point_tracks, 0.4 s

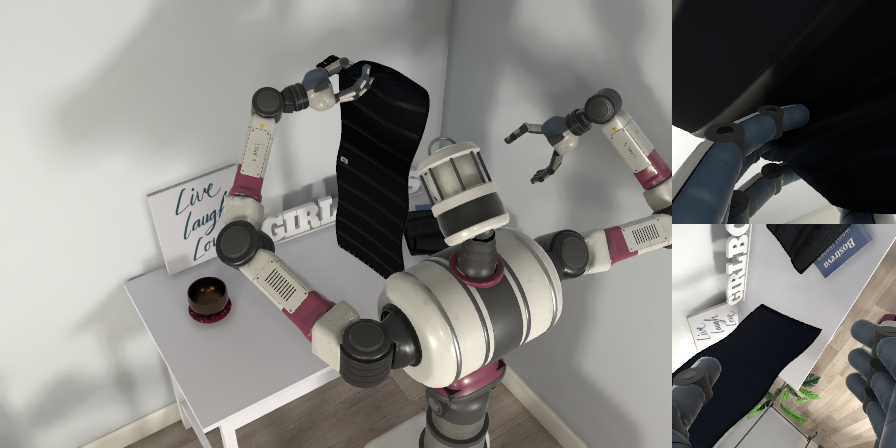R 475 -167 1875, -60 45 66, 62 78 3, 98, tips 0 -59 146, 23 57 147, 0 57 147, -23 57 147. L 64 -334 1678, 92 -34 21, -33 -94 -8, 0, tips 0 6 143, 23 8 142, 0 -10 150, -23 12 141. Camera 2370, -2 -74 -67
0: (562.7, 130.9, 1.795)
1: (509.9, 137.7, 1.873)
2: (538.7, 174.8, 1.877)
3: (0.000, -0.059, 0.146)
4: (0.023, 0.057, 0.147)
5: (0.000, 0.057, 0.147)
6: (-0.023, 0.057, 0.147)
10: (314.2, 90.5, 1.653)
11: (362.0, 70.0, 1.678)
12: (365.0, 78.5, 1.679)
13: (0.000, 0.006, 0.143)
14: (0.023, 0.008, 0.142)
15: (0.000, -0.010, 0.150)
16: (-0.023, 0.012, 0.141)

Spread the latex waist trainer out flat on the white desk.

0: (562.8, 131.0, 1.795)
1: (509.8, 137.6, 1.873)
2: (538.8, 174.9, 1.877)
3: (0.000, -0.059, 0.145)
10: (343.5, 94.7, 1.707)
11: (390.1, 75.6, 1.730)
12: (392.8, 83.9, 1.731)
13: (0.000, -0.013, 0.132)
14: (0.023, 0.012, 0.140)
15: (0.000, 0.012, 0.140)
16: (-0.023, 0.012, 0.140)
